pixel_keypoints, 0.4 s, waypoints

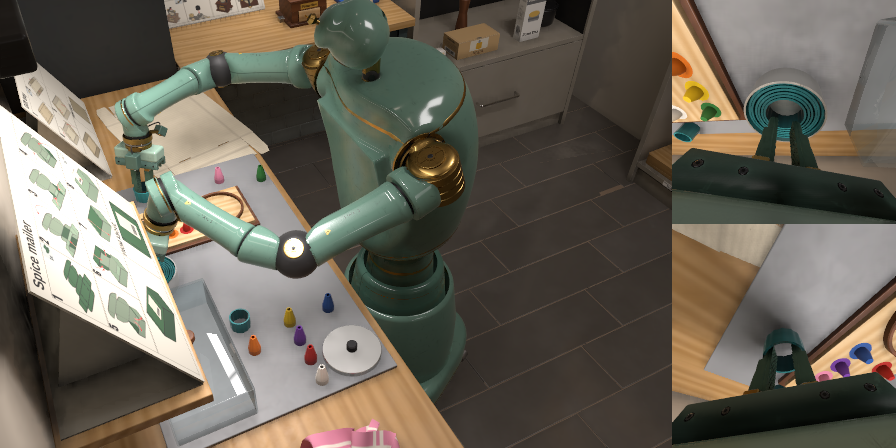R -486 -87 1647, -4 86 51, 97 15 -18, 22. L -407 91 1414, -34 72 60, 11 67 -74, 18. Base. Camera 1084, 0 -74 -67

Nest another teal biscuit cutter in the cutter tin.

R301383463297448465316452464 L341486453331555459332543453 B500500500
